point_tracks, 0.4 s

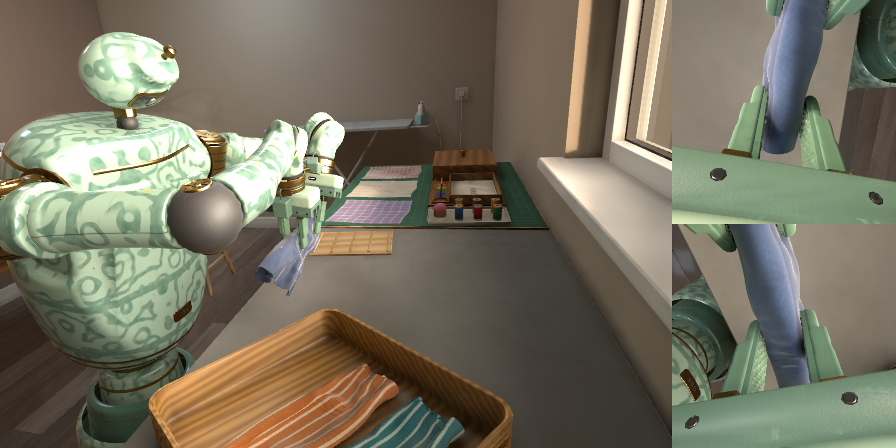R -85 34 900, 5 86 51, 93 15 -34, 27. L -59 7 965, -15 99 5, -93 -16 33, 26. Base. Camera 454, -8 -94 -33
0: (288.0, 187.2, 0.839)
1: (283.8, 237.4, 0.908)
2: (304.2, 241.2, 0.892)
10: (316.5, 172.7, 0.959)
11: (299.2, 224.6, 0.972)
12: (317.8, 227.9, 0.957)
base: (0.000, 0.000, 0.000)

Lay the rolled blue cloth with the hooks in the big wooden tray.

0: (285.1, 181.7, 0.802)
1: (281.8, 233.7, 0.873)
2: (301.1, 238.3, 0.856)
10: (318.7, 167.2, 0.919)
11: (299.5, 220.8, 0.935)
12: (317.4, 224.8, 0.919)
